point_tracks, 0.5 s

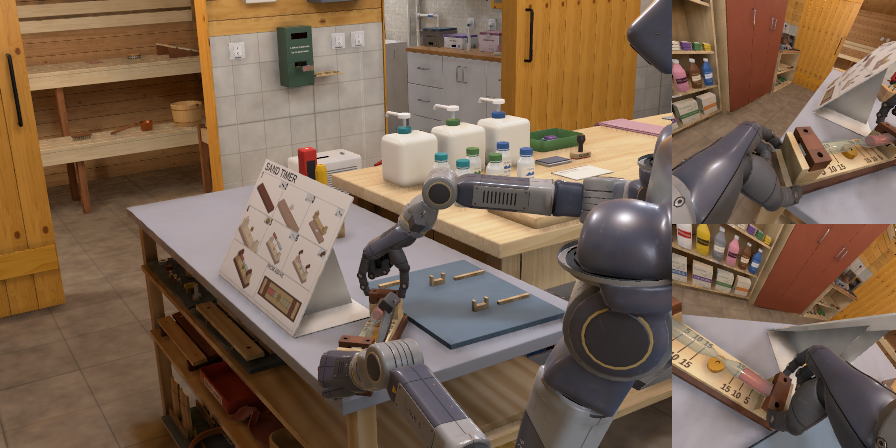R 94 131 1561, 5 95 30, -96 -3 28, 35, tips 15 12 124, 15 79 125, 6 44 63, -10 43 56, -22 41 51. L 30 260 1368, 25 38 89, 96 5 -29, 35, tips 16 -12 124, 16 -79 125, 6 -45 63, -11 -43 56, -22 -42 51. Base. Camera 1494, -5 -95 -31
0: (380.5, 231.5, 1.525)
1: (396.5, 290.3, 1.554)
2: (369.2, 288.7, 1.569)
3: (0.015, 0.012, 0.124)
4: (0.015, 0.079, 0.125)
5: (0.006, 0.044, 0.063)
6: (-0.010, 0.043, 0.056)
7: (-0.022, 0.041, 0.051)
10: (334.9, 358.2, 1.261)
11: (368.2, 375.7, 1.360)
12: (337.2, 372.3, 1.376)
13: (0.016, -0.012, 0.124)
14: (0.016, -0.079, 0.125)
15: (0.006, -0.045, 0.063)
16: (-0.011, -0.043, 0.056)
17: (-0.022, -0.042, 0.051)
base: (0.000, 0.000, 0.000)

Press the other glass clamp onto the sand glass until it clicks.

0: (380.4, 231.4, 1.525)
1: (397.7, 290.3, 1.553)
2: (367.8, 288.6, 1.570)
3: (0.015, 0.008, 0.125)
4: (0.014, 0.083, 0.125)
5: (0.006, 0.045, 0.063)
6: (-0.010, 0.043, 0.055)
7: (-0.021, 0.041, 0.052)
10: (334.9, 358.8, 1.262)
11: (363.9, 375.8, 1.362)
12: (341.5, 373.5, 1.374)
13: (0.016, -0.032, 0.122)
14: (0.017, -0.059, 0.122)
15: (0.006, -0.046, 0.063)
16: (-0.011, -0.044, 0.056)
